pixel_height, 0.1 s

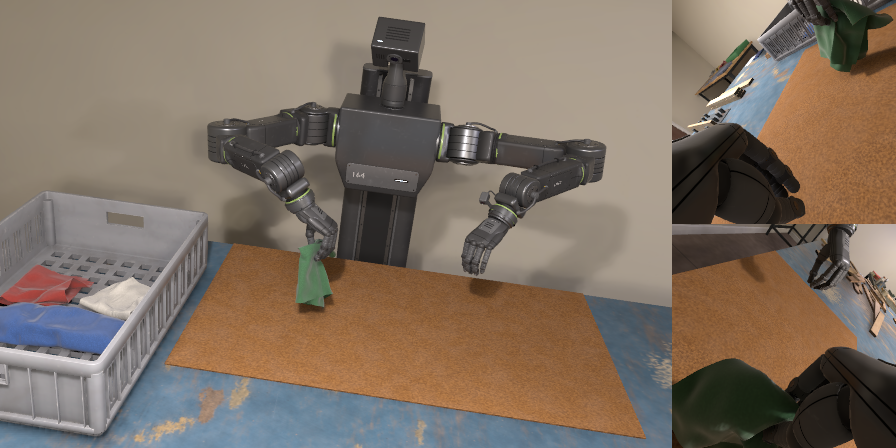R 31 673 1315, -4 100 -3, 99 4 -11, 0, tips 12 29 105, 18 42 105, 1 42 106, -10 38 102, -24 40 92. L 368 679 1330, -8 99 -7, 72 11 68, 5, tips 13 -30 105, 17 -47 106, 3 -48 105, -10 -48 103, -23 -50 92. Base. Camera 807, 4 41 91, 99 -10 0

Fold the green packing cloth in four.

R327259121502501506500t503527488i497485493m503491495r500500500l500500500 L470266128500500500501t500500500i500500500l500500500
